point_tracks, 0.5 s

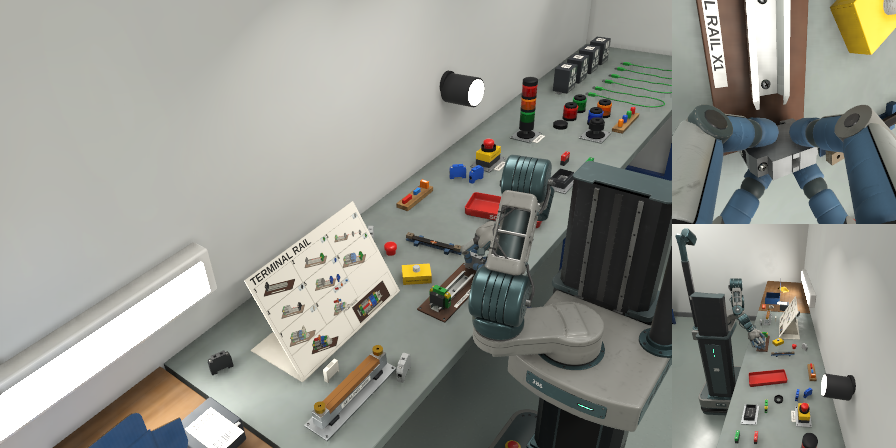R 411 105 1857, -30 56 77, -4 -82 58, 21, tips 0 -20 155, 20 0 156, 0 20 156, -20 0 156. Base. Camera 2015, -9 -82 -56
0: (495.2, 236.6, 1.764)
1: (476.2, 264.9, 1.845)
2: (473.8, 252.9, 1.868)
3: (0.000, -0.020, 0.155)
4: (0.020, 0.000, 0.156)
5: (0.000, 0.020, 0.156)
6: (-0.020, 0.000, 0.156)
base: (0.000, 0.000, 0.000)

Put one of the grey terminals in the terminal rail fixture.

0: (493.2, 236.0, 1.764)
1: (474.2, 262.3, 1.849)
2: (472.7, 254.7, 1.864)
3: (0.000, -0.002, 0.146)
4: (-0.008, 0.002, 0.139)
5: (-0.001, -0.008, 0.139)
6: (0.008, 0.002, 0.139)
